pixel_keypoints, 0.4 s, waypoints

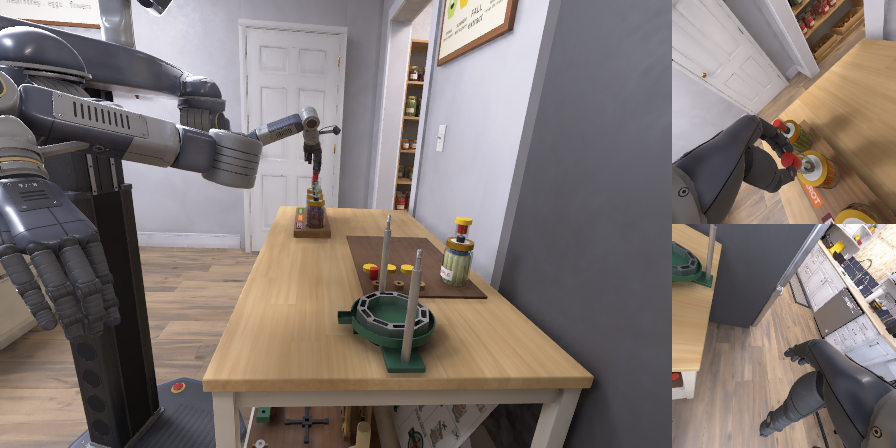R -289 86 353, -5 96 28, 87 18 -46, 96, tips 15 -12 123, 21 106 124, 4 106 125, -13 107 122, -28 104 102. L -86 -225 1344, -5 96 28, -6 27 -96, 18, tips 15 -28 125, 24 -61 126, 7 -61 125, -10 -42 56, -22 -42 51. Base. Camera 406, 5 -96 -28

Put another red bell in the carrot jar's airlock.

R220456500t500500500 L479377504479420507480420497t501487497i498508498m500505498r500500500l500501501 B500500500
